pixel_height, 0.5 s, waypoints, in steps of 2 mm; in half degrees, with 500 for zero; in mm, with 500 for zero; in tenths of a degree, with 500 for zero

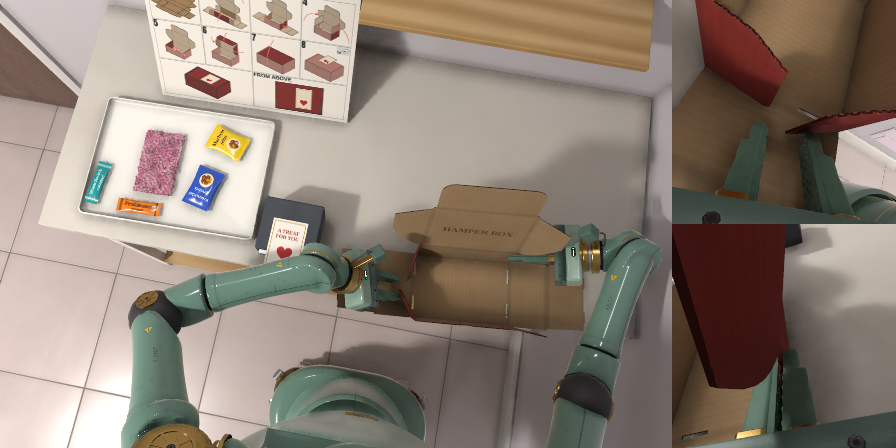R 349 1065 171, -93 36 6, 9 9 99, 2. L 107 1097 109, 71 69 -10, 7 -20 -98, 26. Base. Camera 1923, -1 98 22, 100 1 0

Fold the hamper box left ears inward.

R513254428500500498498 L376299428489486503485 B500500500
